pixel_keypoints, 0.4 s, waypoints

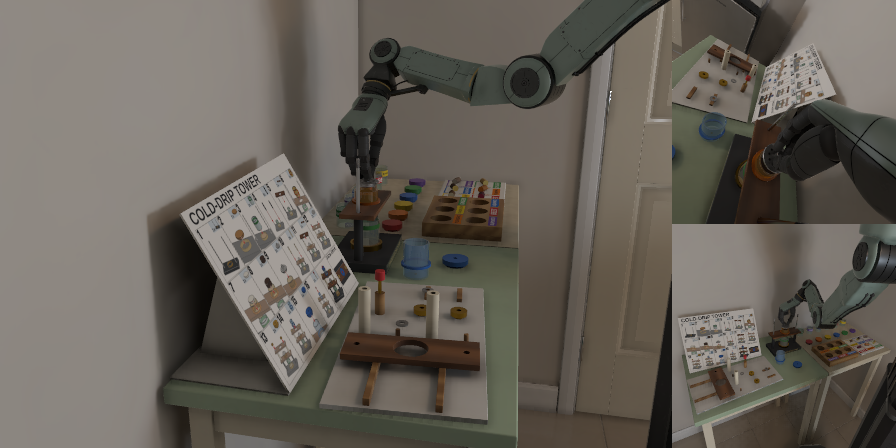R 67 -115 1460, 1 95 31, -56 26 -78, 3, tips 20 45 148, 31 69 150, 8 65 150, -13 51 68. Base. Camera 529, -1 -95 -30

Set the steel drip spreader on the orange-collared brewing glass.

R531340503531421500528423504t500509497i499495498m500496498r500499500 B501500500
